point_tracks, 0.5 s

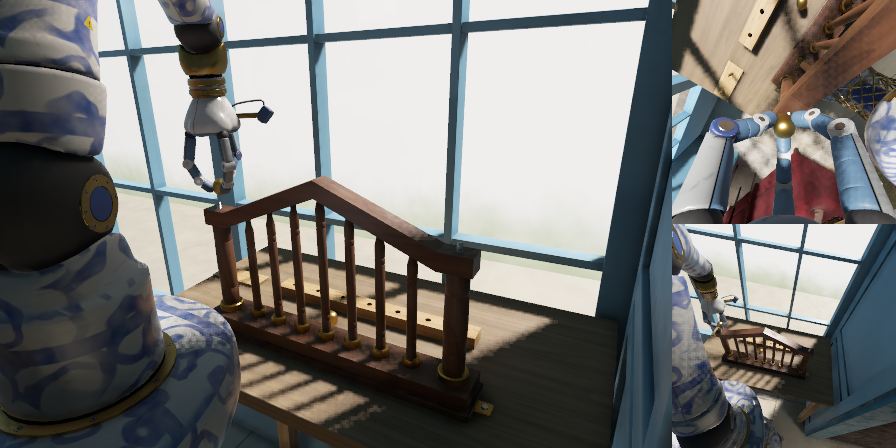R -202 -70 799, 4 94 35, -42 33 -84, 19, tips 0 -17 146, 16 9 145, -15 9 145. Base. Camera 473, -4 -94 -34
0: (210.1, 113.2, 0.757)
1: (226.5, 180.3, 0.815)
2: (212.3, 186.1, 0.782)
3: (0.000, -0.017, 0.146)
4: (0.016, 0.009, 0.145)
5: (-0.015, 0.009, 0.145)
base: (0.000, 0.000, 0.000)

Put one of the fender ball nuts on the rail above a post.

0: (205.8, 114.9, 0.752)
1: (219.5, 183.6, 0.803)
2: (210.3, 187.2, 0.781)
3: (0.000, -0.006, 0.140)
4: (-0.002, -0.001, 0.135)
5: (0.001, 0.000, 0.135)
